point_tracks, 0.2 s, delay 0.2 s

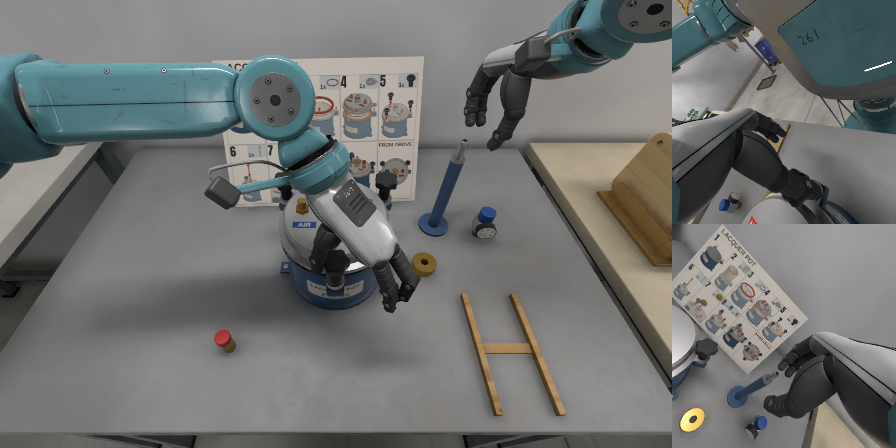R 210 -135 433, 0 64 77, -16 -76 63, 42, tips 15 18 124, 21 75 125, 4 75 126. L 25 68 380, 0 64 77, -83 -43 36, 87, tips 27 3 125, 21 -99 126, 4 -99 125. Base. Head 0 50. Camera 1279, 0 -64 -77
0: (524.0, 33.2, 0.340)
1: (494.1, 140.8, 0.413)
2: (473.7, 115.8, 0.452)
3: (0.015, 0.018, 0.124)
4: (0.021, 0.075, 0.125)
5: (0.004, 0.075, 0.126)
10: (361.2, 212.8, 0.288)
11: (319.9, 257.0, 0.399)
12: (393.4, 300.0, 0.361)
13: (0.027, 0.003, 0.125)
14: (0.021, -0.099, 0.126)
15: (0.004, -0.099, 0.125)
base: (0.000, 0.000, 0.000)
head: (-0.002, 0.874)

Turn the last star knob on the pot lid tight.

0: (524.2, 33.4, 0.341)
1: (494.4, 140.8, 0.414)
2: (473.9, 115.9, 0.453)
10: (395.2, 209.1, 0.291)
11: (342.8, 252.4, 0.403)
12: (423.0, 297.9, 0.362)
13: (0.014, 0.010, 0.123)
base: (0.000, 0.000, -0.001)
